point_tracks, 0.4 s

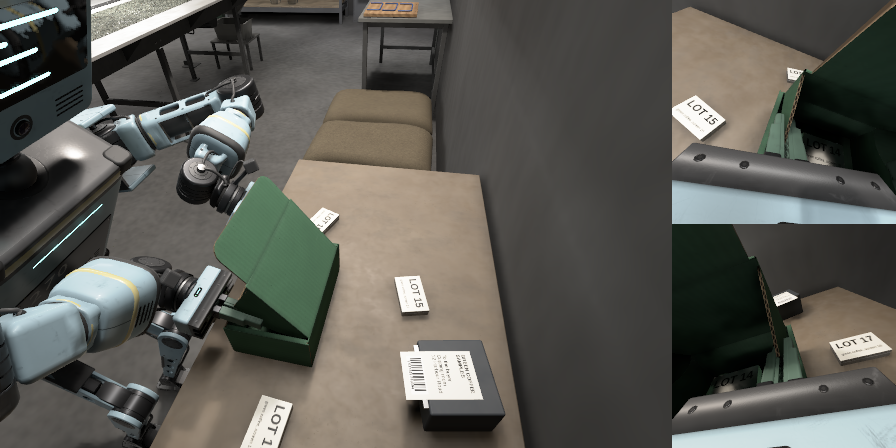R -135 163 592, 95 30 -7, -28 70 -66, 2. L -93 13 723, 85 46 24, -11 62 -78, 2. Base. Camera 625, -3 -73 -68
0: (192.0, 295.7, 0.601)
1: (259.1, 312.3, 0.599)
2: (253.6, 323.8, 0.585)
10: (238.0, 202.1, 0.694)
11: (289.6, 232.9, 0.714)
12: (291.9, 226.1, 0.732)
base: (0.000, 0.000, 0.000)

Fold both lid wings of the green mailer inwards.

0: (192.5, 296.0, 0.601)
1: (259.8, 312.5, 0.601)
2: (254.0, 324.6, 0.586)
10: (238.4, 202.2, 0.694)
11: (288.9, 236.2, 0.706)
12: (293.3, 223.3, 0.739)
